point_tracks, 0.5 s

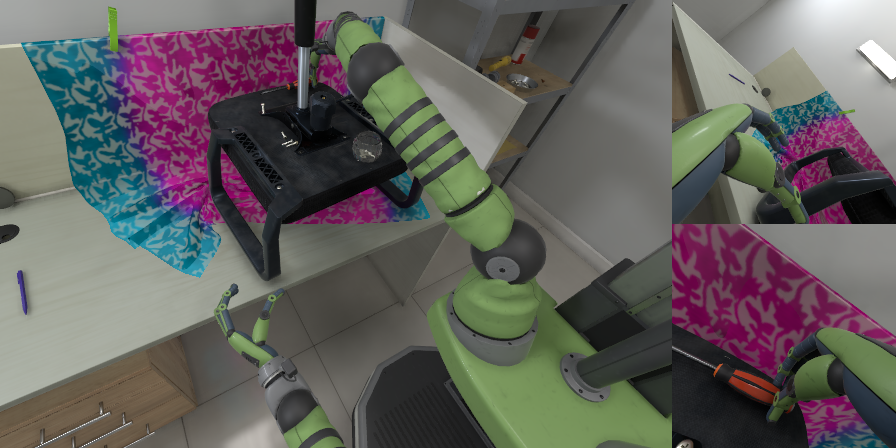R -83 -490 1065, -21 50 84, -52 -79 34, 27, tips 15 18 147, 23 59 145, 7 60 145. L -171 150 688, 0 -76 65, 99 7 8, 85, tips 15 9 143, 24 -91 144, 6 -91 144. Camera 785, 11 -64 -76
0: (316.2, 43.0, 0.965)
1: (313.9, 82.3, 1.057)
2: (307.2, 73.6, 1.073)
3: (0.015, 0.018, 0.147)
4: (0.023, 0.059, 0.145)
5: (0.007, 0.060, 0.145)
10: (246.8, 348.1, 0.610)
11: (280.9, 293.2, 0.692)
12: (232.2, 290.7, 0.683)
13: (0.015, 0.009, 0.143)
14: (0.024, -0.091, 0.144)
15: (0.006, -0.091, 0.144)

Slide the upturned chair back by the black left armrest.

0: (315.8, 45.2, 0.963)
1: (312.5, 83.0, 1.058)
2: (307.8, 77.0, 1.069)
3: (0.018, 0.053, 0.145)
4: (0.020, 0.038, 0.136)
5: (0.006, 0.046, 0.138)
10: (246.8, 348.1, 0.610)
11: (281.0, 293.3, 0.692)
12: (232.1, 290.8, 0.683)
13: (0.015, 0.008, 0.144)
